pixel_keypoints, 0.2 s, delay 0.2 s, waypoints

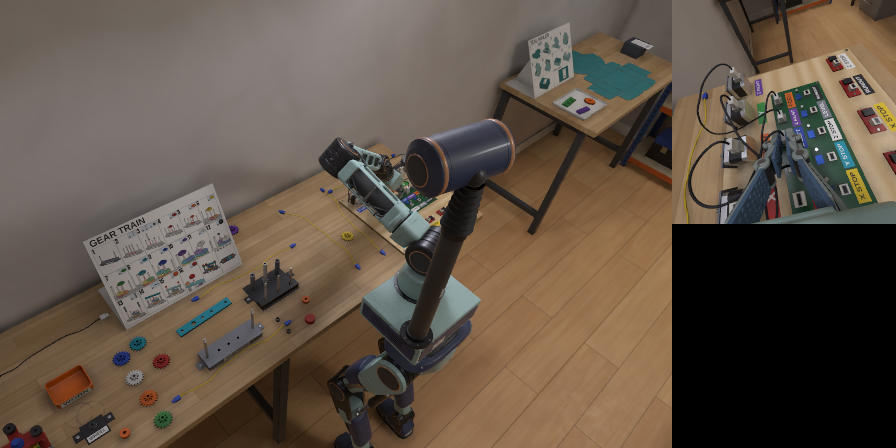R 249 -136 2033, 38 26 89, 67 59 -46, 8. Base. Camera 1384, 9 -70 -71

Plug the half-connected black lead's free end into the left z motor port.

R552434503560447501563450504 B500500500
